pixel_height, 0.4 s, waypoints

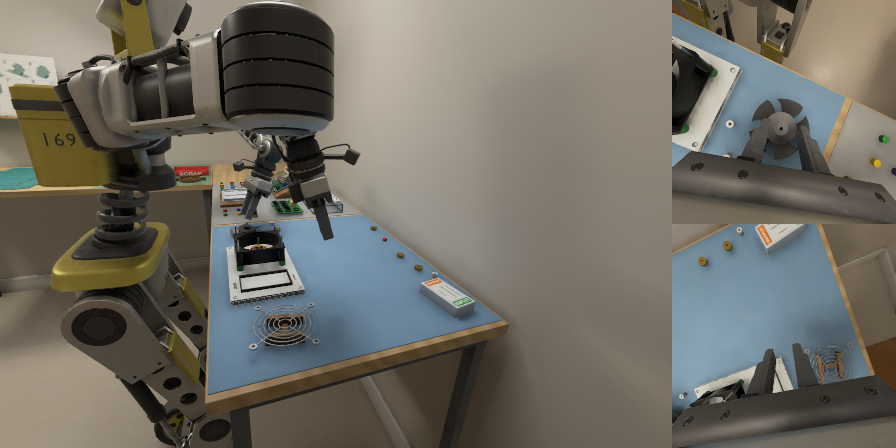R -10 231 566, 28 96 6, 20 0 -98, 25. L -270 326 913, -34 91 -22, -54 0 84, 38. Base. Camera 399, 2 36 93, 100 -5 0

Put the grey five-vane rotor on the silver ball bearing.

R361276154500512499500 L246212073 B500500500
